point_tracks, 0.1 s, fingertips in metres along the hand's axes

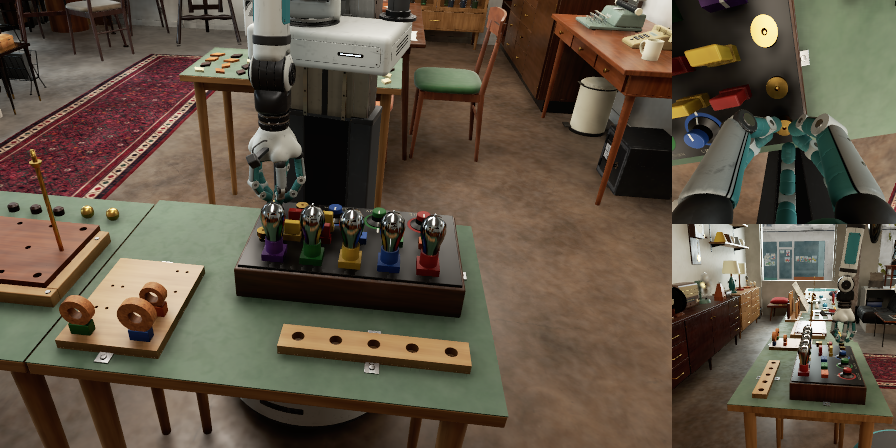R -123 -62 1086, -3 85 53, -31 -51 80, 23, tips 0 -19 146, 17 -1 145, 13 13 146, -8 21 147, -15 -15 145. Base. Camera 633, 3 -85 -53
0: (273.7, 139.1, 1.023)
1: (278.0, 198.1, 1.069)
2: (273.4, 188.5, 1.104)
3 thumb: (0.000, -0.019, 0.146)
4 index: (0.017, -0.001, 0.145)
5 middle: (0.013, 0.013, 0.146)
6 ring: (-0.008, 0.021, 0.147)
7 little: (-0.015, -0.015, 0.145)
base: (0.000, 0.000, 0.000)

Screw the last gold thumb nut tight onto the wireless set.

0: (272.3, 121.6, 1.003)
1: (277.6, 184.1, 1.043)
2: (271.4, 171.8, 1.089)
3 thumb: (0.000, -0.026, 0.146)
4 index: (0.025, -0.007, 0.146)
5 middle: (0.016, 0.020, 0.146)
6 ring: (-0.015, 0.023, 0.147)
7 little: (-0.024, -0.012, 0.146)
